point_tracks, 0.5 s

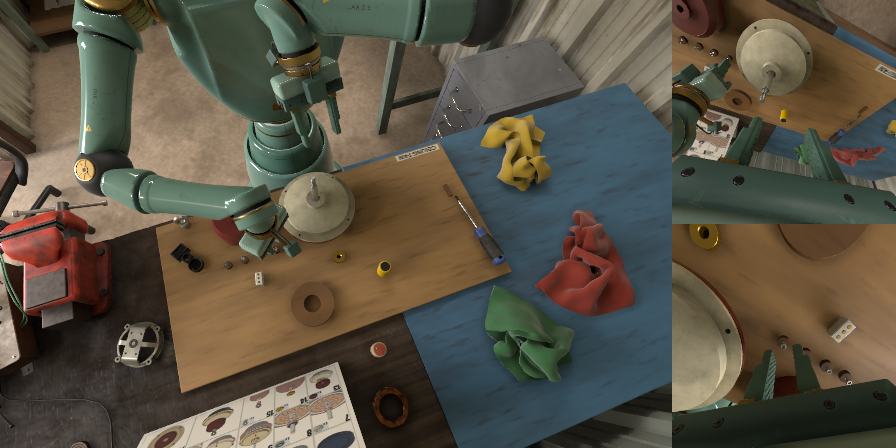R -148 47 776, -1 37 93, -45 83 -33, 23. L -29 -173 635, 21 70 68, 87 -45 19, 54. Base. Camera 801, 0 -38 -93
0: (261.6, 224.4, 0.665)
1: (276.4, 235.5, 0.784)
2: (267.0, 251.1, 0.769)
10: (302.4, 68.6, 0.554)
11: (336.9, 124.9, 0.642)
12: (302.8, 140.3, 0.628)
base: (0.000, 0.000, 0.000)

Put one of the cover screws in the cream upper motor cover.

0: (265.1, 226.6, 0.676)
1: (279.5, 237.5, 0.795)
2: (270.3, 253.0, 0.780)
10: (373.3, 68.9, 0.577)
11: (390.7, 117.8, 0.681)
12: (359.7, 132.3, 0.667)
